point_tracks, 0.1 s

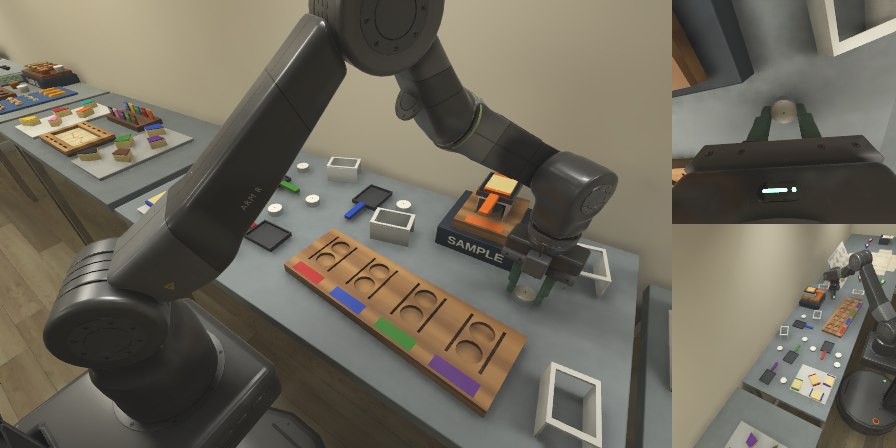R 345 122 602, 5 78 62, 73 40 -56, 37. Base. Camera 512, -5 -78 -62
0: (547.5, 240.9, 0.528)
1: (508.7, 282.4, 0.618)
2: (541.4, 298.4, 0.586)
base: (0.000, 0.000, 0.000)

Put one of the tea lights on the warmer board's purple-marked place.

0: (548.2, 237.0, 0.517)
1: (509.5, 280.2, 0.607)
2: (541.4, 295.5, 0.577)
